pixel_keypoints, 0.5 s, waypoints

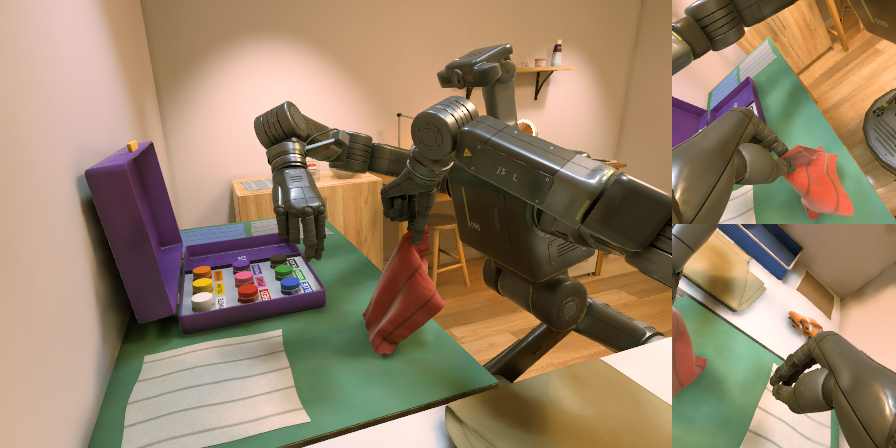R -39 46 651, 5 95 30, 30 27 -91, 0, tips 15 41 124, 23 49 125, 6 50 125, -10 41 60, -21 40 55. L 138 20 704, 4 95 32, 31 29 -90, 0, tips 15 -42 126, 16 -55 127, 7 -45 62, -10 -43 56, -22 -42 51. Base. Camera 440, -4 -95 -31

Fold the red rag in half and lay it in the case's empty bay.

R470433499474537500477544500t501504499i500498499m500498499r500500500l500500500 L570416495573520491566514498t502476490i505526488m500500501r500500500l501501501 B487500500
